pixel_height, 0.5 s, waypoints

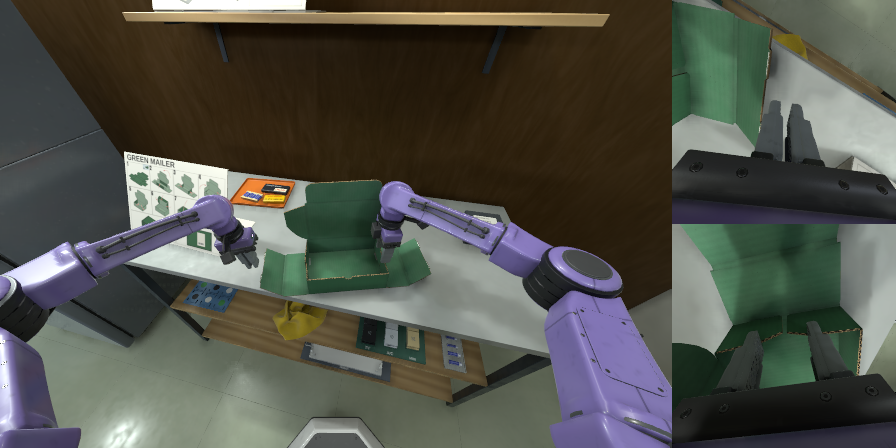R 148 544 445, 0 100 0, 9 0 -100, 49. L -253 552 409, 17 99 2, -98 17 -9, 10. Base. Head 0 44. Camera 624, 0 69 72, 100 0 0

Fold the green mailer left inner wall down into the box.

R382252069499500500499 L263270016499500504497 B500500500
